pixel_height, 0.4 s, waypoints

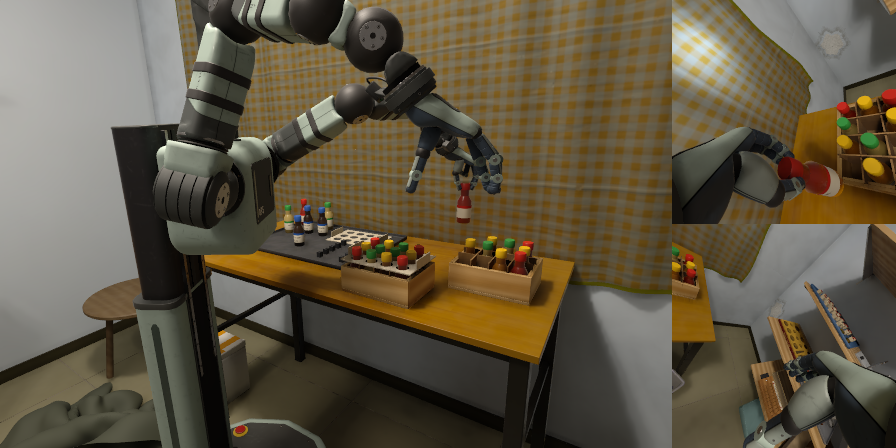R 145 93 506, 0 100 0, 99 0 -10, 81, tips 13 -10 103, 18 89 104, 3 90 105, -11 90 102. L 361 211 1116, 0 100 -1, -98 0 -22, 20, tips 13 -23 104, 19 -57 105, 5 -56 105, -8 -36 46. Base. Camera 472, -1 27 96, 100 4 0

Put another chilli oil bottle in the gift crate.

R449184379 L477193243500507499485t501489497i499506498m500506498r500500500 B500500500
